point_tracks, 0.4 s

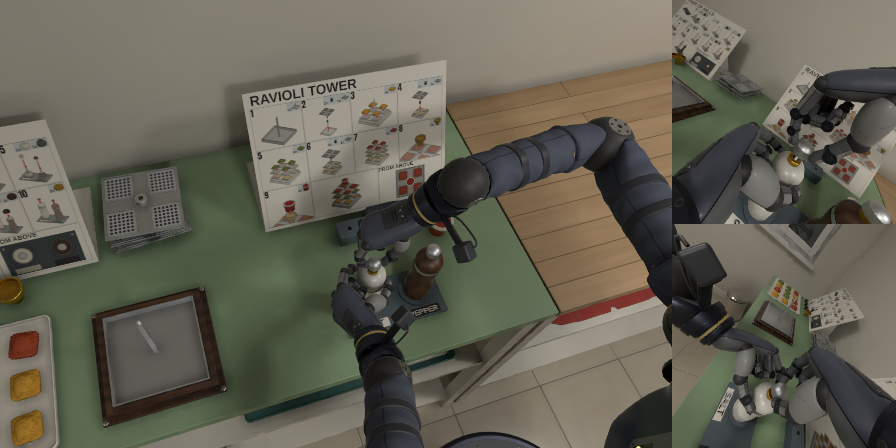R 68 64 930, -9 53 84, -99 7 -15, 10, tips 15 31 124, 16 65 125, 7 45 62, -10 43 56, -22 42 51. L 60 94 974, 37 -43 82, 89 42 -18, 31, tips 15 -14 124, 16 -75 125, 7 -45 63, -10 -42 56, -22 -41 51. Base. Camera 1015, 7 -52 -85
0: (386.6, 222.9, 0.830)
1: (383.1, 259.6, 0.933)
2: (366.3, 261.0, 0.928)
3: (0.015, 0.031, 0.124)
4: (0.016, 0.065, 0.125)
5: (0.007, 0.045, 0.062)
6: (-0.010, 0.043, 0.056)
7: (-0.022, 0.042, 0.051)
10: (344.7, 312.9, 0.875)
11: (381.5, 281.4, 0.969)
12: (355.9, 268.9, 0.978)
13: (0.015, -0.014, 0.124)
14: (0.016, -0.075, 0.125)
15: (0.007, -0.045, 0.063)
16: (-0.010, -0.042, 0.056)
17: (-0.022, -0.041, 0.051)
base: (0.000, 0.000, 0.000)

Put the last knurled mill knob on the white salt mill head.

0: (386.0, 224.2, 0.834)
1: (379.9, 260.7, 0.936)
2: (368.5, 261.7, 0.933)
3: (0.016, 0.043, 0.121)
4: (0.018, 0.053, 0.121)
7: (-0.021, 0.041, 0.052)
10: (344.7, 312.9, 0.875)
11: (377.7, 279.5, 0.970)
12: (359.8, 270.8, 0.977)
13: (0.016, -0.032, 0.121)
14: (0.017, -0.057, 0.121)
15: (0.007, -0.045, 0.062)
16: (-0.011, -0.042, 0.056)
17: (-0.021, -0.041, 0.052)
